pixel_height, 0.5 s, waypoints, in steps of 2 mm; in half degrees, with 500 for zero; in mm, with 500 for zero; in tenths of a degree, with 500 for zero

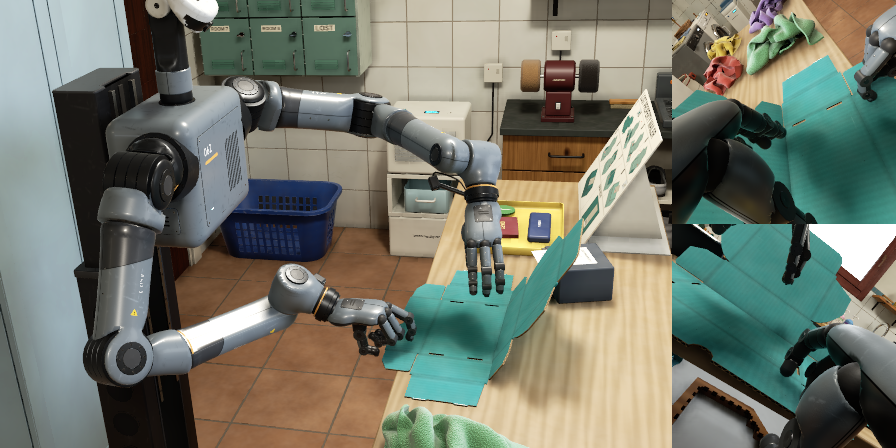R 61 850 1392, 46 89 -6, 85 -46 -26, 37, tips 17 10 114, 27 82 115, 6 44 75, -13 40 67. L 228 747 1473, 1 100 -1, 4 1 100, 96, tips 23 7 124, 29 -107 123, 6 -109 124, -19 -112 119. Base. Camera 1688, -2 39 92, 100 5 0

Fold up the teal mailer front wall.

R392346419t500500500i500500500m500500500r500500500 L476290453500500500491t494498499i499508502m500510501r501512502 B500500500
